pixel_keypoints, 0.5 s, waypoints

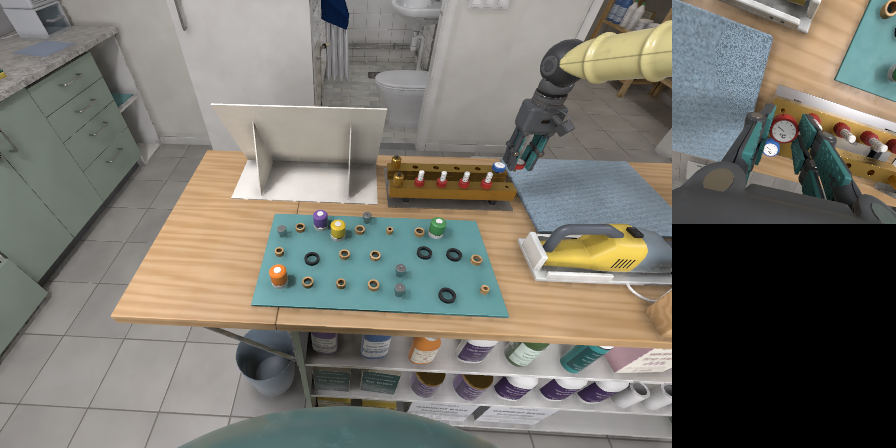R 464 -164 824, 0 70 71, -100 -2 2, 33. Base. Camera 622, 0 -70 -72

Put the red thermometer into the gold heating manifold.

R699346515682411514675410513 B501500500
